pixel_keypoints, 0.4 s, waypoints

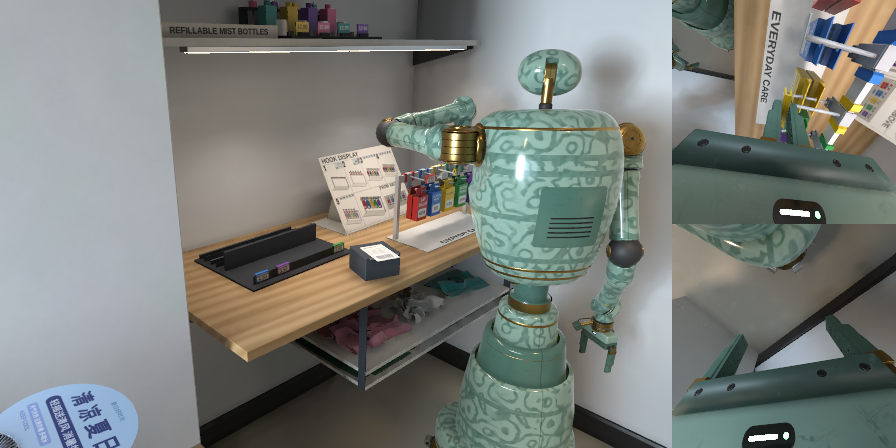R 891 465 1823, -1 94 33, -27 -32 91, 110. L 440 -200 1900, -1 93 36, -69 -27 67, 9. Base. Camera 1500, 1 -94 -33

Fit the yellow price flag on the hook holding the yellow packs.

R762654500 L624367500615414503626418498 B500500500
